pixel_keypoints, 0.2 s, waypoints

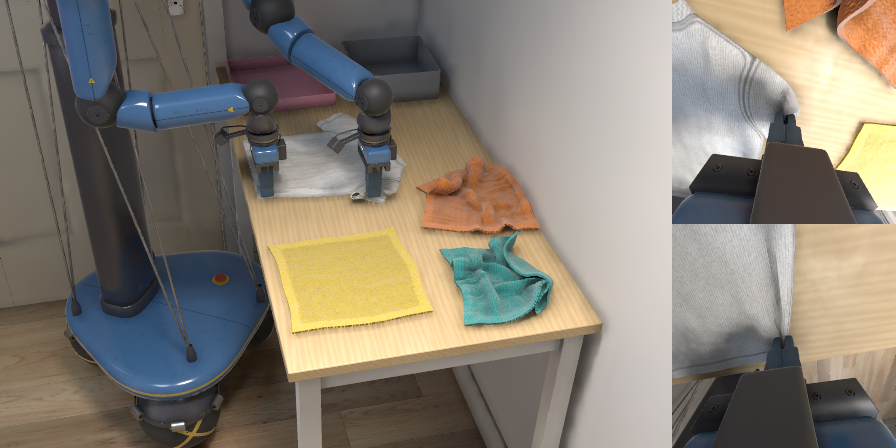R -151 -75 1906, 1 82 57, 21 56 -80, 4. L 80 -74 1891, 1 82 58, 21 56 -80, 4. Base. Camera 1093, 0 -80 -60

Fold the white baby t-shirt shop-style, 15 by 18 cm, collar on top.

R426371502428439502431450499 L536362501537441497534431500 B500500500
